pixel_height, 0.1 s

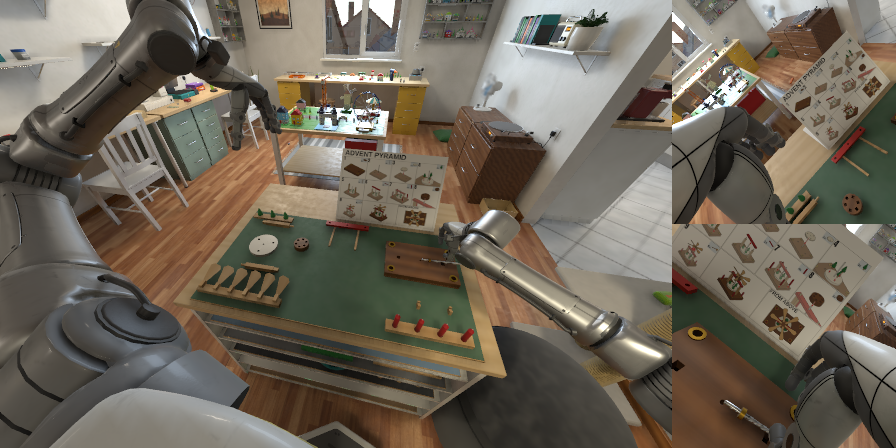R 351 552 496, -4 100 4, 9 -4 100, 24, tips 15 24 123, 17 81 124, 7 47 80, -11 43 71. L -179 189 522, 0 100 0, -47 0 -88, 104, tips 9 10 133, 25 -112 135, 7 -113 135, -11 -113 131. Base. Camera 648, 0 66 75, 100 0 0

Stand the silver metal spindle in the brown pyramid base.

R444253079500502531493t501502499i501490500m500500500r500500500 L257135459500500500500 B500500500
